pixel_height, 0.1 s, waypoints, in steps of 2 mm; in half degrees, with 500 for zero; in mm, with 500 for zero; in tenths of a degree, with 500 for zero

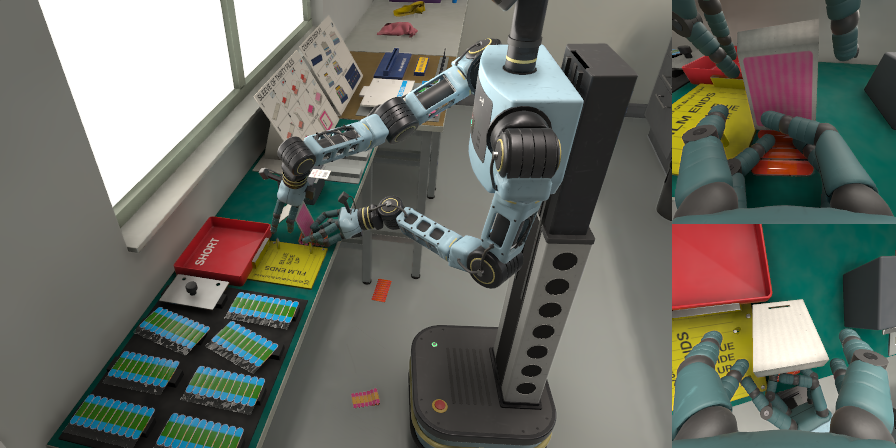R -141 779 1095, -15 93 34, 37 -27 89, 112, tips 19 -71 129, 19 66 131, -19 62 131, -19 -49 131. L -88 845 1099, -94 31 12, 12 0 99, 36, tips 19 -14 117, 19 -66 131, -19 -18 131, -19 18 131. Base. Camera 1675, -2 60 80, 100 3 0

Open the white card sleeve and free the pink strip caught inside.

R291210448500500500500t500499500i500500500m500500500r500500500 L313230413500501500499t500500500i500501500m500500500r500500500 B500500500
